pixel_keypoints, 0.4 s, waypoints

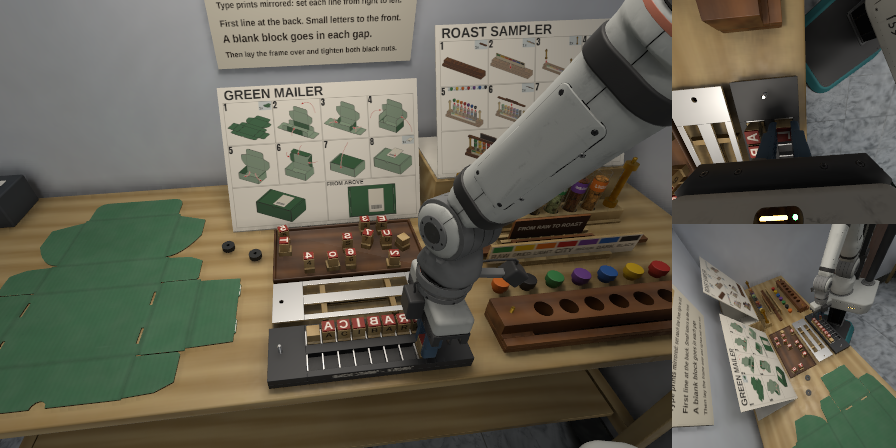R 134 175 540, -1 79 61, 11 61 -78, 18. Base. Camera 521, -1 -77 -63

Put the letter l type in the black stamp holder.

R601597497586667489590685516 B500500500
